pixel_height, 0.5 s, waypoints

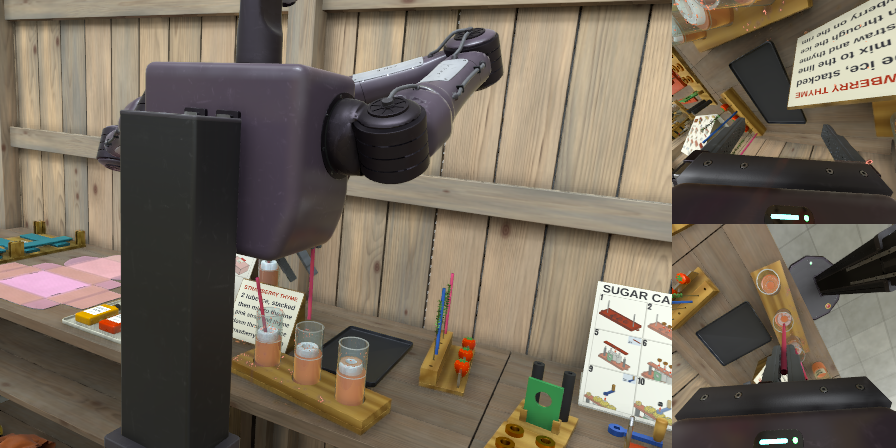R -28 243 1024, 2 100 -3, -79 -1 -62, 8. L -59 385 1263, 57 82 -7, -47 39 79, 110. Base. Camera 570, 1 19 98, 100 -7 0

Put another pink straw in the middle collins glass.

R310281243498499498501 L300273186500500500500 B500500500
